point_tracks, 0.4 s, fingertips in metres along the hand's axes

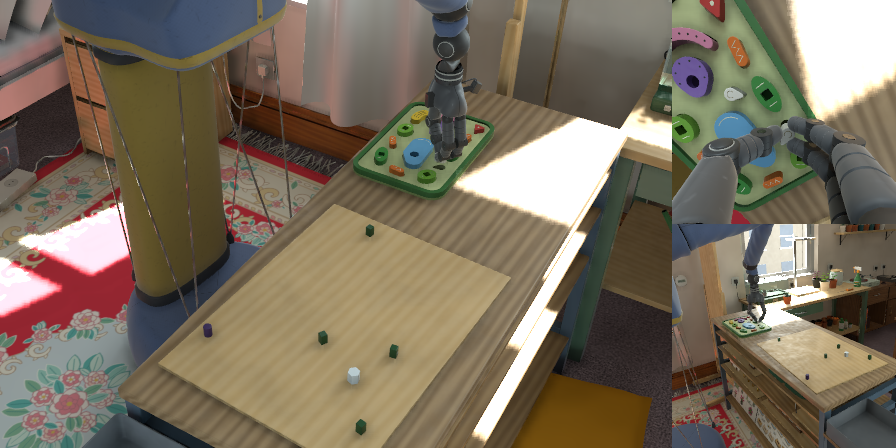R 240 -169 2000, 0 79 62, 38 57 -73, 5, tips 0 -13 177, 15 14 178, -15 15 178. Base. Camera 1185, 1 -78 -63
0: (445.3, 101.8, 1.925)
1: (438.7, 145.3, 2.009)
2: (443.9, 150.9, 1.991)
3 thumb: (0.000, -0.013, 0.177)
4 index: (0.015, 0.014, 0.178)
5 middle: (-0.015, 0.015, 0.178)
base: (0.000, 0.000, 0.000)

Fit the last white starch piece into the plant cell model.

0: (444.1, 104.9, 1.933)
1: (438.4, 149.2, 2.013)
2: (443.1, 153.4, 1.998)
3 thumb: (0.000, -0.007, 0.174)
4 index: (0.015, 0.009, 0.177)
5 middle: (-0.015, 0.010, 0.176)
